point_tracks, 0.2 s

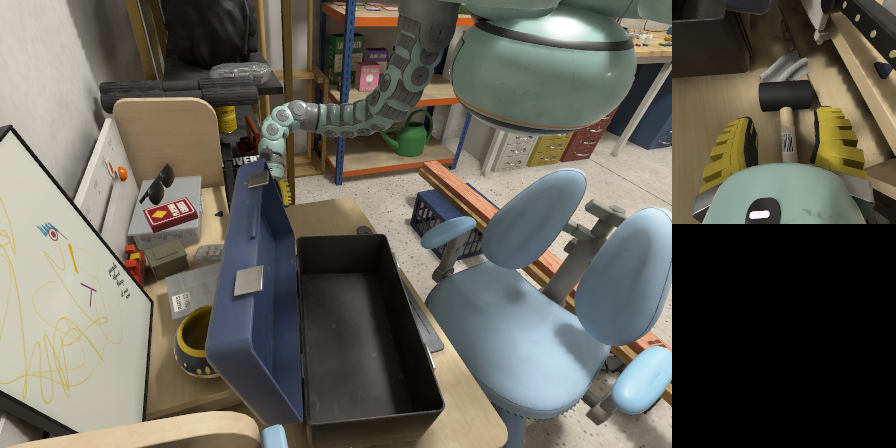R -172 -53 905, -1 99 -13, -98 -4 -22, 59. Camera 649, 6 -78 -63
0: (269.8, 157.5, 0.922)
1: (283.7, 203.2, 0.914)
2: (252.6, 201.7, 0.897)

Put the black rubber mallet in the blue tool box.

0: (268.3, 158.5, 0.922)
1: (281.6, 204.5, 0.918)
2: (251.1, 203.1, 0.904)
